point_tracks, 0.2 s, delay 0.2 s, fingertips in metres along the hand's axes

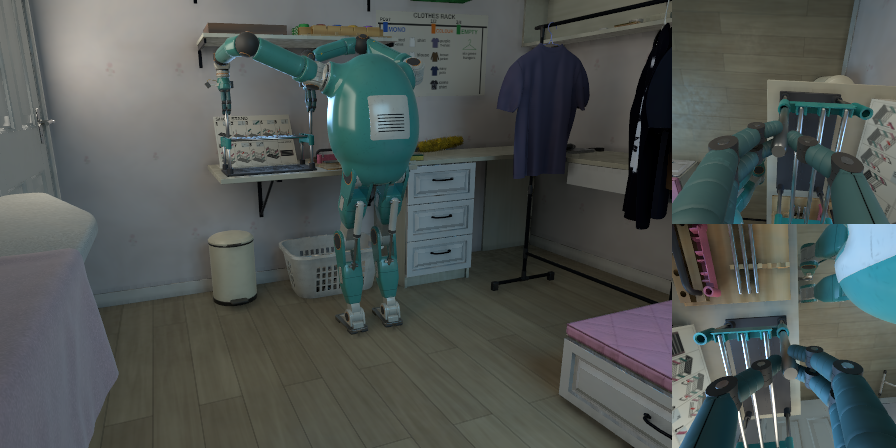R -125 -554 2298, 4 98 19, 34 17 -93, 4, tips 0 -9 145, 12 12 146, -12 11 146. L -500 -511 2166, 4 98 21, -34 -19 92, 4, tips 0 10 145, 12 -10 146, -12 -12 146. Base. Camera 1067, -2 -97 -24
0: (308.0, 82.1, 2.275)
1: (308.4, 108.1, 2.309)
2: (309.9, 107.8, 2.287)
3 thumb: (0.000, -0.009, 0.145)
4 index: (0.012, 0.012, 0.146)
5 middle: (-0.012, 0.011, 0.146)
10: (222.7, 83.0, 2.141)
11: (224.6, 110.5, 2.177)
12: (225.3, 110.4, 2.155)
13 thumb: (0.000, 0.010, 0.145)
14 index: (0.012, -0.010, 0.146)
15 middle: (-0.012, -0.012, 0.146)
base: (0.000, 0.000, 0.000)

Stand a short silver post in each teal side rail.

0: (308.0, 86.0, 2.281)
1: (308.7, 111.8, 2.313)
2: (309.9, 111.6, 2.294)
3 thumb: (0.000, 0.002, 0.139)
4 index: (0.012, 0.001, 0.142)
5 middle: (-0.012, 0.001, 0.142)
10: (223.0, 87.0, 2.145)
11: (225.0, 114.4, 2.180)
12: (225.6, 114.3, 2.161)
13 thumb: (0.000, -0.001, 0.140)
14 index: (0.012, -0.002, 0.143)
15 middle: (-0.012, -0.001, 0.141)
